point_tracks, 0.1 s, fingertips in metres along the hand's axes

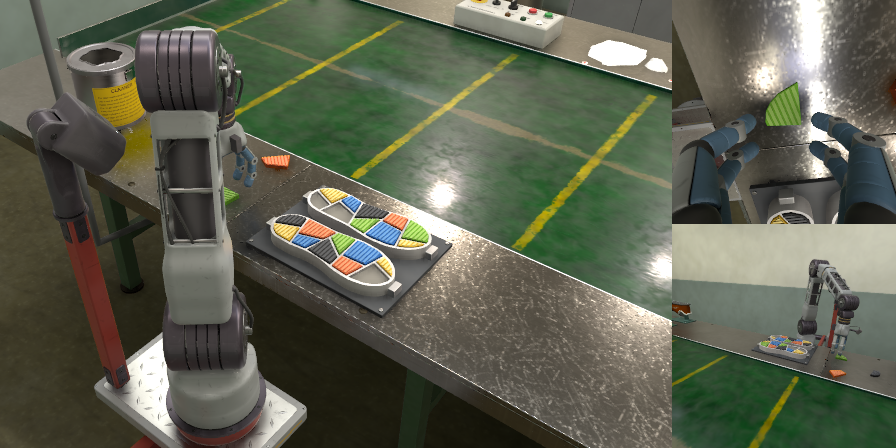R -227 -82 1435, 0 79 62, 69 -45 57, 61, tips 18 -39 147, 18 39 147, -18 38 147, -18 -39 147. Camera 879, 2 -78 -62
0: (221.1, 134.5, 1.361)
1: (211.5, 192.2, 1.412)
2: (241.6, 176.3, 1.458)
3 thumb: (0.018, -0.039, 0.147)
4 index: (0.018, 0.039, 0.147)
5 middle: (-0.018, 0.038, 0.147)
6 ring: (-0.018, -0.039, 0.147)

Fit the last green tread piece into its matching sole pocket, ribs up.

0: (220.6, 140.4, 1.372)
1: (209.7, 196.9, 1.424)
2: (241.1, 181.8, 1.469)
6 ring: (-0.018, -0.039, 0.146)
